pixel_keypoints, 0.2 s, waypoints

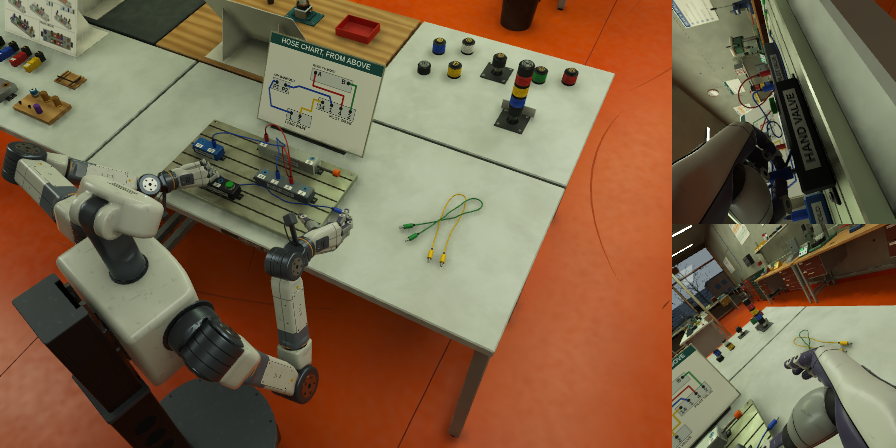R -31 -22 1504, -9 -48 87, 100 -6 7, 96, tips 15 -12 123, 21 106 124, 4 106 125, -13 107 122, -28 104 102. L -406 -173 1854, 21 -44 87, -97 -4 22, 0, tips 12 -37 105, 18 -58 108, 6 -45 63, -10 -43 56, -22 -42 51. Base. Camera 1400, -4 -62 -78

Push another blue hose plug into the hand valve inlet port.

R491520501465487501509483501 L357439500370418500376418500t510475481i507528478m500500500r500500500l500500500 B500500500
